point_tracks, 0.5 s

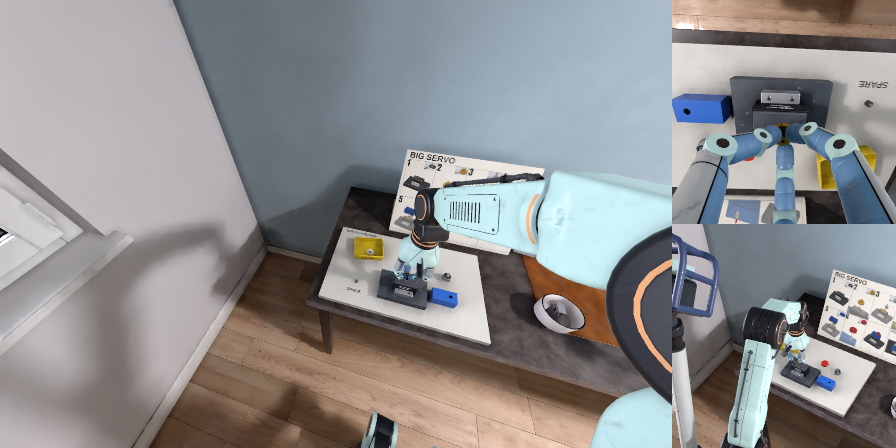R 196 136 613, 0 67 74, -72 -52 46, 8, tips 0 -11 146, 10 4 147, -11 8 147. Base. Camera 664, 0 -68 -74
0: (419.1, 246.7, 0.524)
1: (411.3, 276.0, 0.606)
2: (402.4, 269.6, 0.619)
3: (0.000, -0.011, 0.146)
4: (0.010, 0.004, 0.147)
5: (-0.011, 0.008, 0.147)
base: (0.000, 0.000, 0.000)

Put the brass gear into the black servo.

0: (418.6, 248.6, 0.530)
1: (409.6, 276.5, 0.614)
2: (403.3, 272.0, 0.623)
3: (0.000, 0.003, 0.138)
4: (-0.010, -0.005, 0.133)
5: (0.009, -0.005, 0.134)
